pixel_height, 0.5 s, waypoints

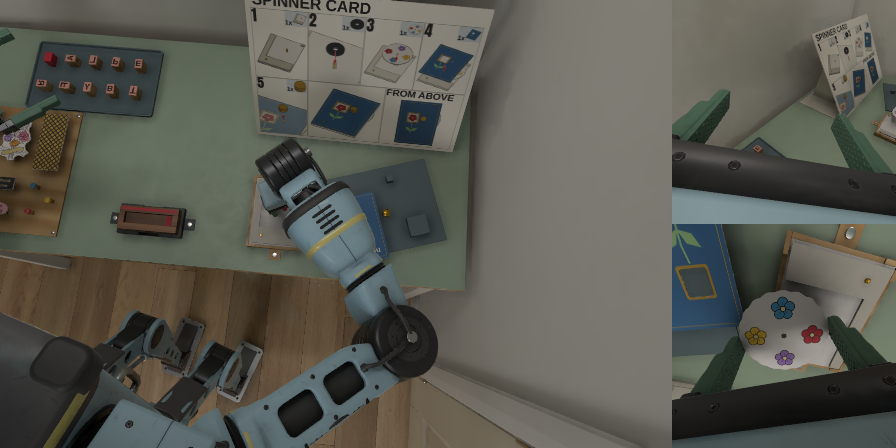R -75 891 237, 1 100 1, -93 2 -36, 90. L -489 672 395, 77 18 61, 55 28 -79, 110. Base. Camera 946, 0 98 21, 100 0 0

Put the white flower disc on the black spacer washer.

R284200042500529501497 L027069274 B500500500
